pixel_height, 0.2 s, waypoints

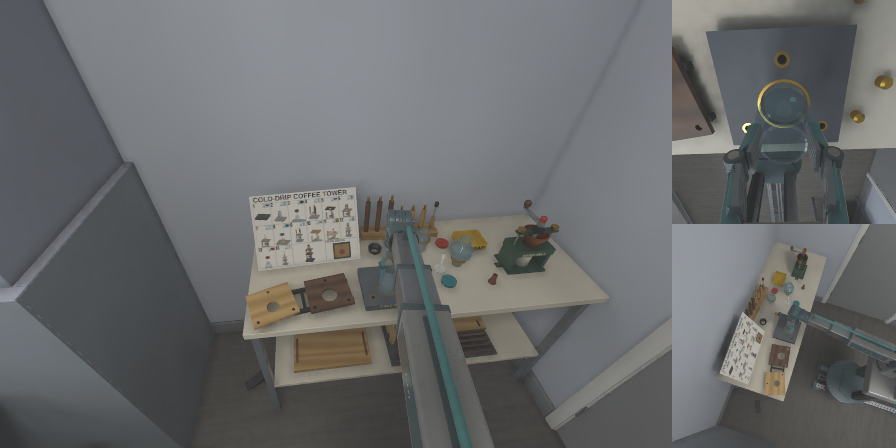R 192 803 707, 0 100 0, 99 0 11, 46. Camera 921, 0 64 77, 100 0 0

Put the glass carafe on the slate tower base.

R389271112500500500490
